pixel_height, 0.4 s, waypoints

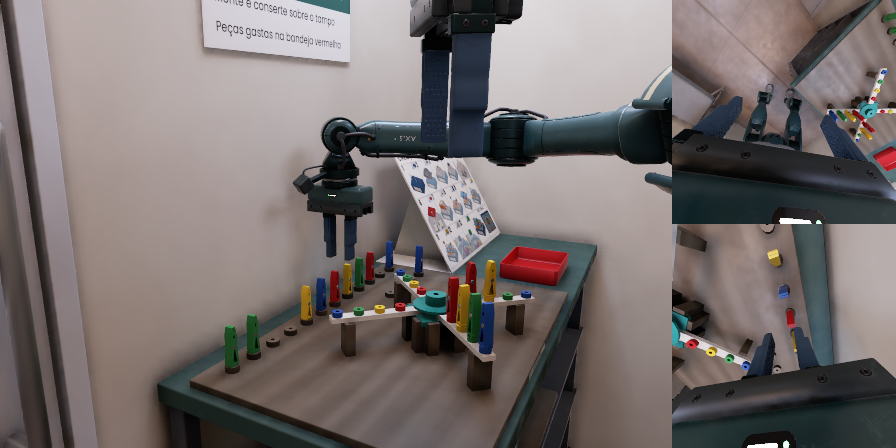R 6 269 923, 0 100 -1, -84 1 55, 28. L 82 25 398, 0 100 0, 1 0 100, 110. Base. Camera 387, 0 23 97, 100 1 0

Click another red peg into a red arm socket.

R334257103501496501500 L446131362 B500500500
